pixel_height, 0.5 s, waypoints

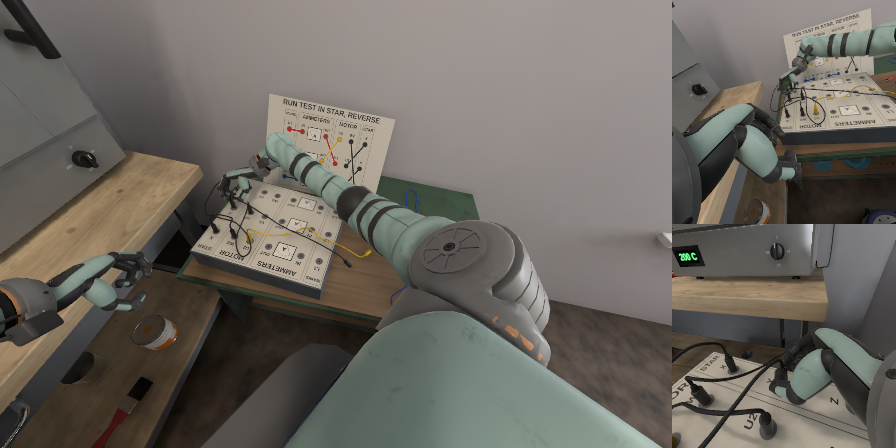R -243 493 435, -20 69 -70, -96 0 27, 0, tips 15 30 90, 15 48 92, 6 37 62. L -260 382 143, 46 88 11, 24 0 -97, 11, tips 14 -22 90, 14 -57 92, 6 -36 62. Base. Head -46 46. Camera 607, 9 79 61, 99 -12 0

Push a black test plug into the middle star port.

R230203106t501505497i501492497m500500495 L149285225500500500499t500500500i500500500m500500500 E500500
